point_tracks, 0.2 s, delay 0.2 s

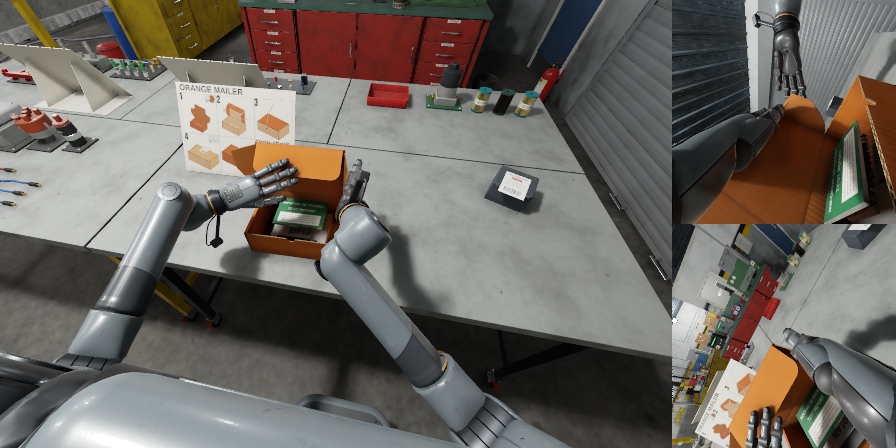R -26 -111 592, -74 -48 47, 62 -22 75, 28, tips 58 103 74, 33 143 97, 6 153 102, -22 142 98. L -167 -84 712, 51 -16 85, -74 42 53, 26, tips 58 -103 74, 33 -143 96, 6 -149 106, -22 -144 97. Base. Camera 653, 0 -62 -78
0: (365.4, 196.9, 0.536)
1: (316.4, 175.0, 0.574)
2: (330.3, 173.3, 0.610)
3: (0.058, 0.103, 0.074)
4: (0.033, 0.143, 0.097)
5: (0.006, 0.153, 0.102)
6: (-0.022, 0.142, 0.098)
10: (237.5, 195.2, 0.611)
11: (268.6, 196.3, 0.724)
12: (279.2, 188.2, 0.700)
13: (0.058, -0.103, 0.074)
14: (0.033, -0.143, 0.096)
15: (0.006, -0.149, 0.106)
16: (-0.022, -0.144, 0.097)
base: (0.000, 0.000, 0.000)

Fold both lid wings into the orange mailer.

0: (364.1, 196.8, 0.537)
1: (315.4, 174.6, 0.575)
2: (329.3, 173.0, 0.611)
4: (0.033, 0.144, 0.096)
5: (0.006, 0.152, 0.102)
6: (-0.022, 0.140, 0.102)
10: (237.2, 195.6, 0.611)
11: (268.3, 196.7, 0.724)
12: (278.6, 188.8, 0.700)
14: (0.033, -0.142, 0.097)
15: (0.006, -0.150, 0.104)
